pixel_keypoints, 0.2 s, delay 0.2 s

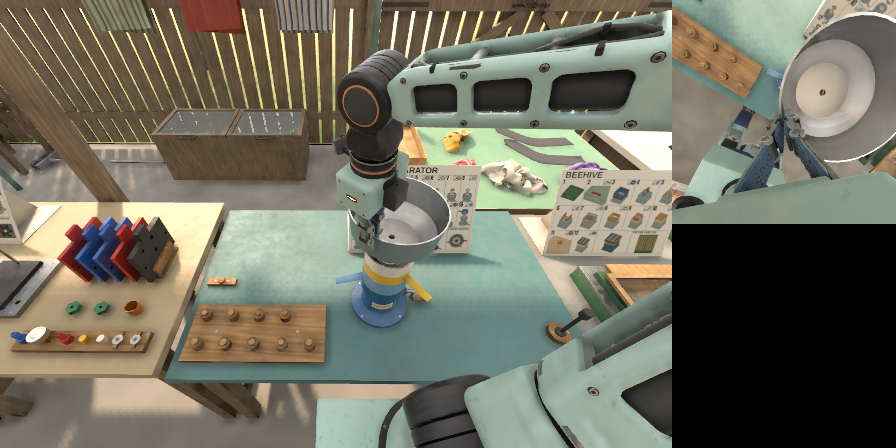R 64 29 522, 7 62 78, 66 -62 42, 2. Base. Camera 766, 0 -69 -73

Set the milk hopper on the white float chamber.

R536475535531539533536531528
